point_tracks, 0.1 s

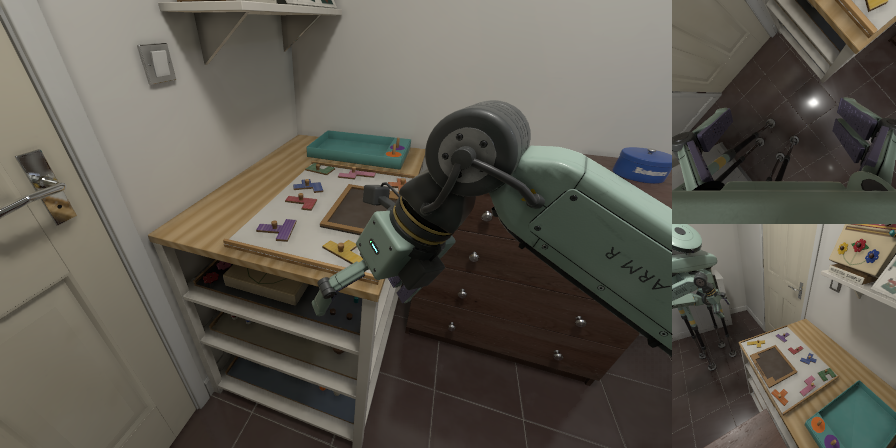R 34 101 415, -34 67 65, 85 -7 52, 120. Base. Camera 1282, 0 -83 -55
0: (403.3, 241.6, 0.337)
1: (314.1, 309.0, 0.379)
2: (398.3, 288.5, 0.452)
base: (0.000, 0.000, 0.000)

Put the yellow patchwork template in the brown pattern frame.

0: (424.8, 257.4, 0.336)
1: (334.6, 326.2, 0.376)
2: (407.0, 289.0, 0.460)
